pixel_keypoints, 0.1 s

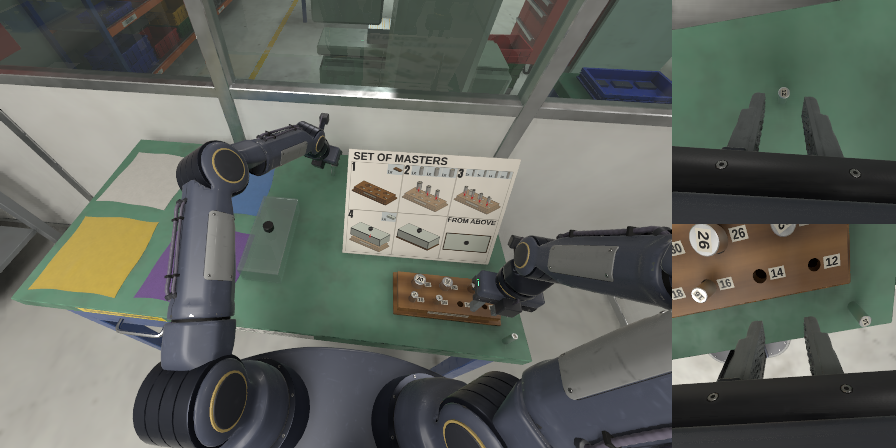R 331 187 626, -1 58 81, 97 19 -13, 34. L -21 -211 944, 23 5 97, 92 32 -23, 32. Base. Head 5 54. Camera 1579, 0 -59 -81

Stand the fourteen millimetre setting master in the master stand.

R696605478652631483678640481 L483389500 B500500500 E499500
